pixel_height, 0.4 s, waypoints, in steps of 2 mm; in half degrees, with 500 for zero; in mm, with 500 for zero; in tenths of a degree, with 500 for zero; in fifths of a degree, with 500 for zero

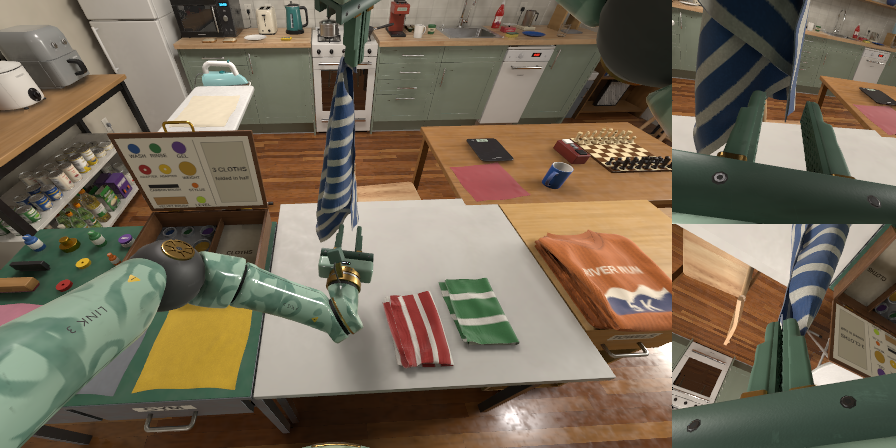R 28 118 475, -1 94 35, -71 24 -67, 2. L 33 473 434, 13 -3 99, 99 3 -13, 31. Base. Head 0 46. Camera 1523, 0 72 70, 100 0 0

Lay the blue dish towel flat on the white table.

R354054702500500500499 L350226525500500500500 B500500500
